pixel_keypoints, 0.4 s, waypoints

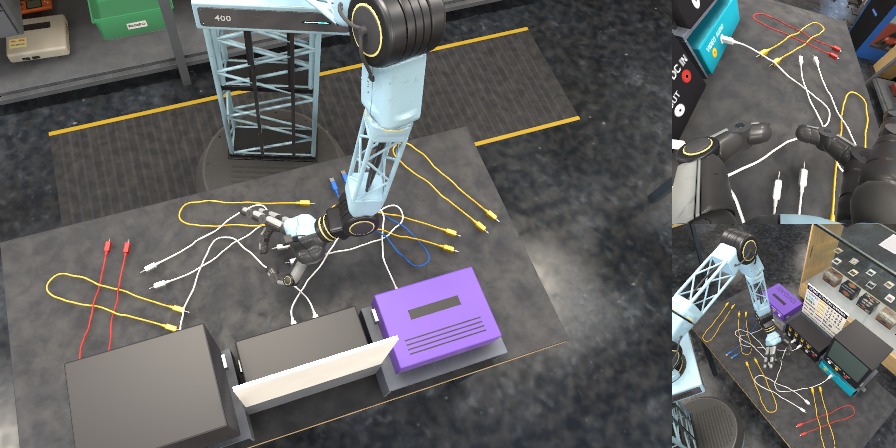R -169 88 1349, -79 41 46, -34 -91 22, 29, tips 0 -27 158, 30 125 157, 0 25 160, -30 125 157. Base. Camera 1374, 6 -41 -91

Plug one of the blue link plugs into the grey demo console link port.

R493518507454530522457506522t500499500i500500500m500500500 B500500500
